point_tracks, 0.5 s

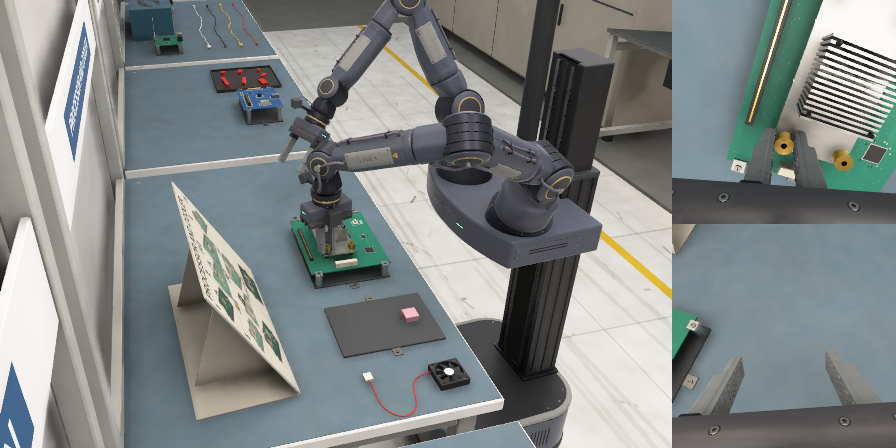R -120 -166 1802, -50 86 5, -63 -41 67, 78. L -22 52 1535, 0 85 52, 87 -26 42, 17. Base. Camera 908, 0 -86 -52
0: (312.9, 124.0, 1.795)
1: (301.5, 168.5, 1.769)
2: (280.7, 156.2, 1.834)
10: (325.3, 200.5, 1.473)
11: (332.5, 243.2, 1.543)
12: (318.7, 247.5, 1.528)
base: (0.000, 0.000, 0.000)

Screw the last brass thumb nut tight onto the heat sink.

10: (325.3, 201.0, 1.473)
11: (329.4, 247.2, 1.530)
12: (322.4, 244.6, 1.540)
